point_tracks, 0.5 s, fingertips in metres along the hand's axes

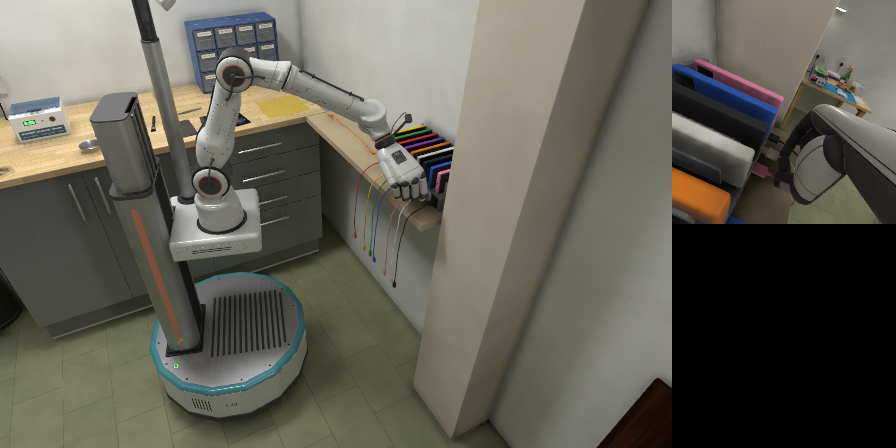R 249 -78 1405, 26 72 64, 43 51 -75, 0, tips 24 57 154, 26 75 156, 9 64 89, -14 60 79, -31 59 72. Base. Camera 1728, -1 -79 -61
0: (408.2, 167.7, 1.328)
1: (412.2, 196.7, 1.413)
2: (415.8, 199.7, 1.398)
3 thumb: (0.024, 0.057, 0.154)
4 index: (0.026, 0.075, 0.156)
5 middle: (0.009, 0.064, 0.089)
6 ring: (-0.014, 0.060, 0.079)
7 little: (-0.031, 0.059, 0.072)
base: (0.000, 0.000, 0.000)

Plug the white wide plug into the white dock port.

0: (408.2, 168.0, 1.328)
1: (412.2, 197.0, 1.413)
2: (415.8, 200.0, 1.398)
3 thumb: (0.026, 0.065, 0.151)
4 index: (0.028, 0.068, 0.152)
6 ring: (-0.014, 0.060, 0.080)
